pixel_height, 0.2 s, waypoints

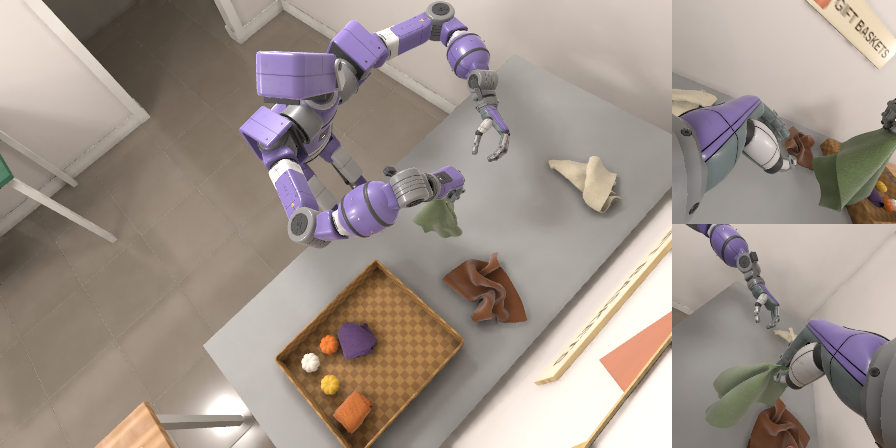R 97 974 525, 7 100 5, 82 -9 56, 2, tips 16 36 125, 20 54 126, 4 52 126, -13 47 122. L 232 1081 702, -52 42 -74, -82 0 57, 31, tips 15 -24 124, 21 -70 125, 4 -70 125, -12 -71 122. Base. Camera 1311, -17 89 42, 98 19 0

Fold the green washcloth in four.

R444192337500499500498t501519492i500489495m501492496r500500500 L482152231500500500501t500502500i500499500m500500500r500501500 B497532504
